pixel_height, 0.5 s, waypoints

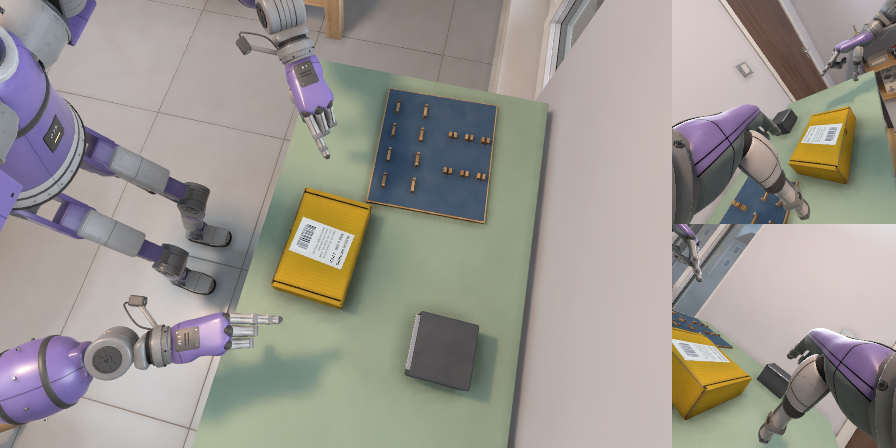R -163 778 74, 66 74 10, 74 -67 11, 72, tips 15 -12 123, 15 106 124, 7 44 74, -10 40 66. L -59 734 426, 14 94 -32, -37 35 86, 71, tips 15 12 123, 15 -104 124, 7 -44 75, -10 -40 66. Base. Camera 912, -3 95 32, 100 3 0

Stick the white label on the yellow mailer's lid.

done
